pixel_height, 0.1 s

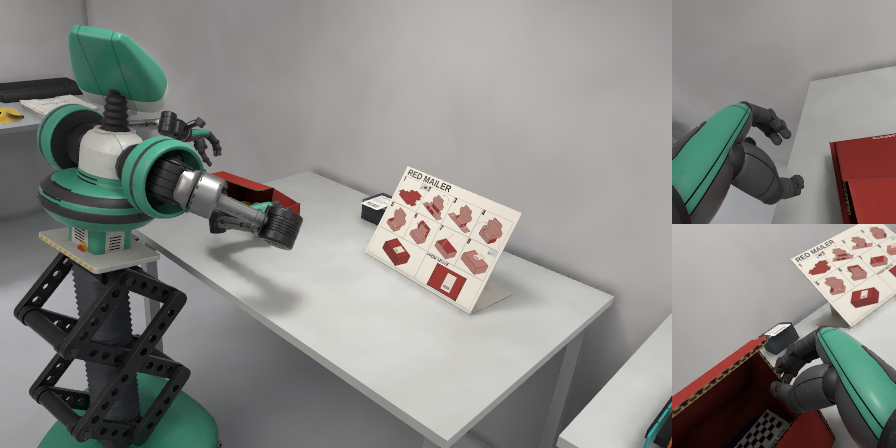R -149 759 1754, 31 28 91, 93 -28 -23, 0, tips 16 38 124, 23 54 125, 7 50 125, -10 43 56, -22 42 51. L -379 666 1934, 38 91 16, -25 27 -93, 48, tips 15 -15 124, 23 -78 125, 6 -78 125, -10 -40 66, -21 -39 59. Base. Camera 858, 3 42 91, 100 -6 0

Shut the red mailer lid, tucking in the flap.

R274206098500499500500t493519491i499493498m499494497r500500500l501499501 L214151215496512514501t500500500m500499500r500500500l500500500 B500500500
